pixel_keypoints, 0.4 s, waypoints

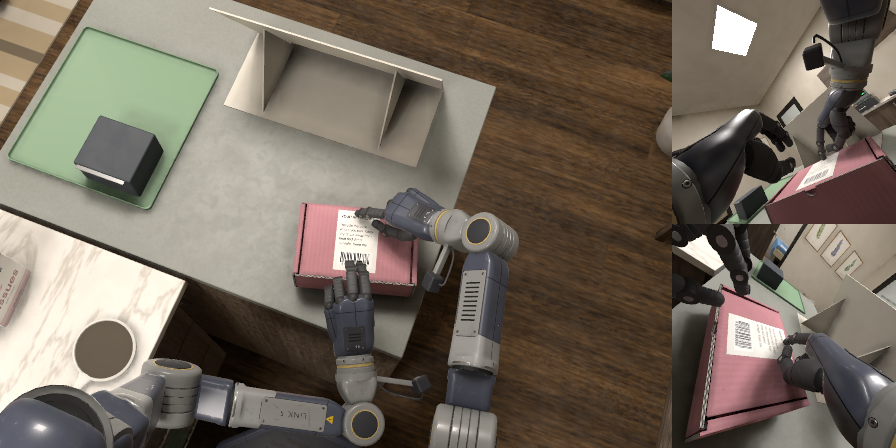R 103 10 1205, -17 22 96, -79 -61 0, 0, tips 33 78 94, 30 113 120, 5 40 64, -10 37 59, -22 38 55. L 31 84 1101, -9 -69 72, 3 72 70, 15, tips 15 -31 124, 24 -61 126, 6 -61 125, -10 -41 64, -22 -40 58. Base. Camera 2096, 0 -34 -94

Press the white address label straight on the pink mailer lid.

R572484507560514506551504507t500500500i495486505m500500500r500500500l500500500 L526659500518581498518563501t500499500i500500500m500501500r500501502l501500502 B500500500
